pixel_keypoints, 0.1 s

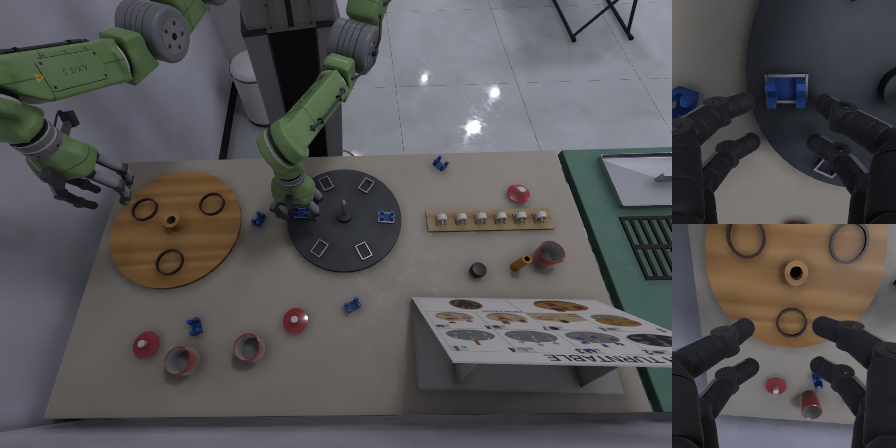R -446 -59 635, 3 43 90, 99 -15 4, 44, tips 18 -30 147, 18 30 146, -18 30 146, -18 -30 146. L -93 -31 807, 0 43 90, 99 10 -5, 45, tips 18 30 147, 18 -30 147, -18 -28 146, -18 28 147. Base. Camera 774, -3 -43 -90

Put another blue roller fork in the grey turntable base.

R224397500255457500290450500t500499501i500500500m500500500r500500500 L451438488472484485444473493t500500500i500500500m500498500r500502500
